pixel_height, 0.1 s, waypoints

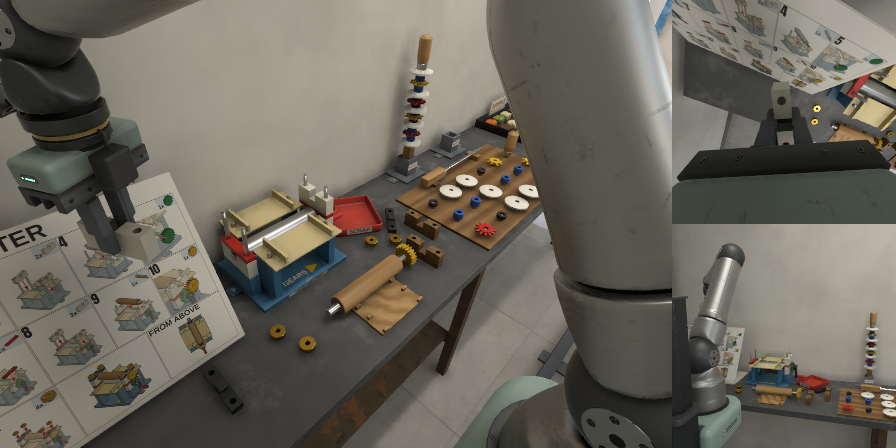R -243 285 333, 0 100 -1, 30 1 95, 19. Base. Camera 569, 1 62 78, 100 -2 0

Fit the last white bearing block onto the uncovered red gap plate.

R165180308501522500481 B500500500
